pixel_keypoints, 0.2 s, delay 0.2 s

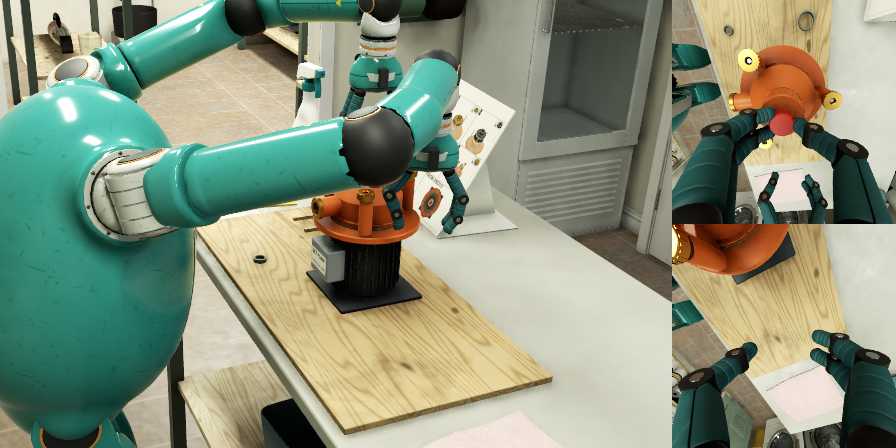R 136 -5 1438, -4 91 41, 100 1 7, 59, tips 0 -39 145, 12 38 147, -12 37 147. L 62 -143 1563, -4 91 42, 96 -8 27, 17, tips 0 17 144, 12 -17 146, -12 -16 146. Base. Camera 813, 4 -91 -42

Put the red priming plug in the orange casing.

R592385500560493500613494500t500500500i500501500m500500500 L538271499540377492529372506t500470484i500527487m500524489
